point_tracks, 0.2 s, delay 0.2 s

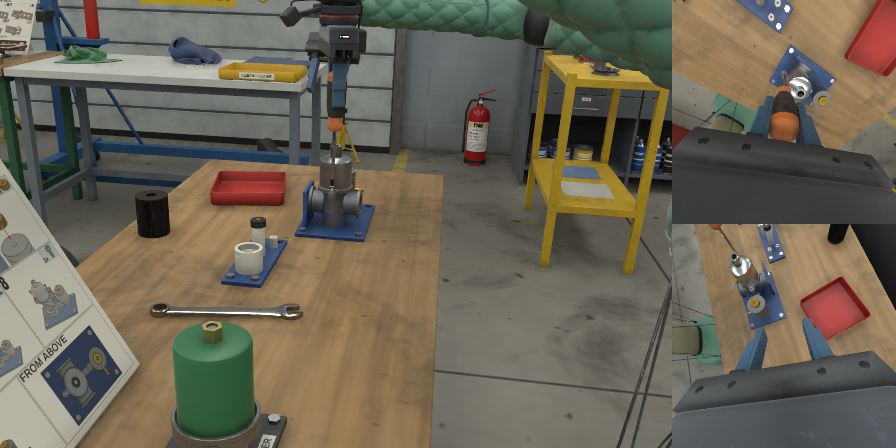R -24 -286 1406, -21 92 -32, -96 -12 26, 50. L 0 -215 1148, -3 93 36, -17 -36 92, 29. Camera 467, 2 -93 -36
0: (335.4, 37.6, 1.445)
1: (339.6, 86.9, 1.397)
2: (307.6, 84.5, 1.415)
10: (337.6, 23.5, 1.105)
11: (332.8, 94.1, 1.170)
12: (337.8, 99.6, 1.126)

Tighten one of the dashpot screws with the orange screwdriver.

0: (335.3, 37.6, 1.445)
1: (339.5, 86.9, 1.397)
2: (307.4, 84.5, 1.415)
10: (335.9, 24.7, 1.102)
11: (338.2, 97.4, 1.152)
12: (330.5, 98.9, 1.138)
